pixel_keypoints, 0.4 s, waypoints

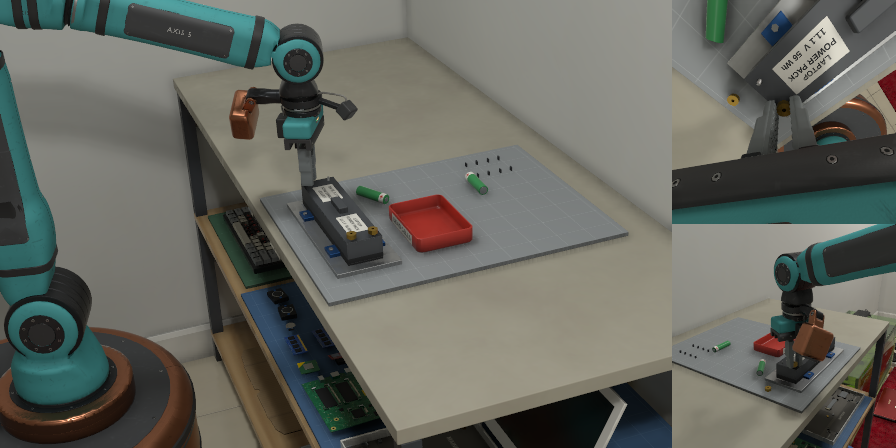R -48 -84 1955, 7 88 46, -19 47 -86, 15. Camera 898, -7 -88 -46

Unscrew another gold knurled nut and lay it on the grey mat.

R466332500473424497471430503
